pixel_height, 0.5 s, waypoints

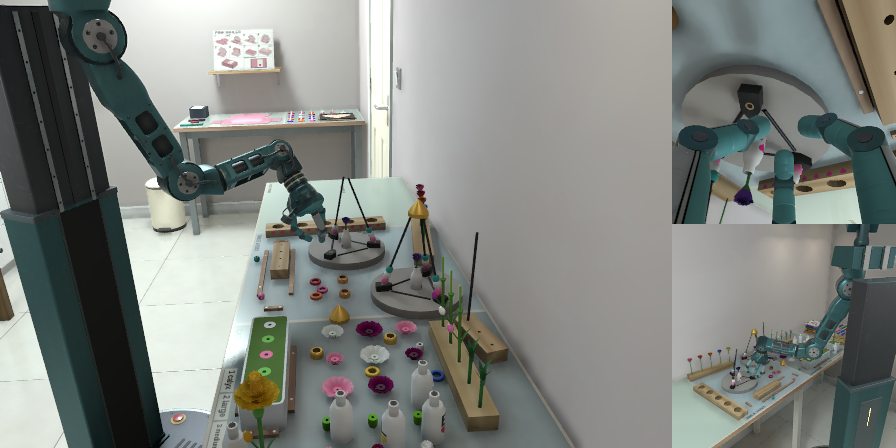R -69 539 1303, 24 94 23, -52 -7 85, 29, tips 0 -23 153, 20 11 153, -20 11 153. Base. Camera 620, -1 36 93, 100 3 0

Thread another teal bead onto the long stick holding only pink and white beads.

R296270069481470515501t500500500i500500500m500500500 B500500500
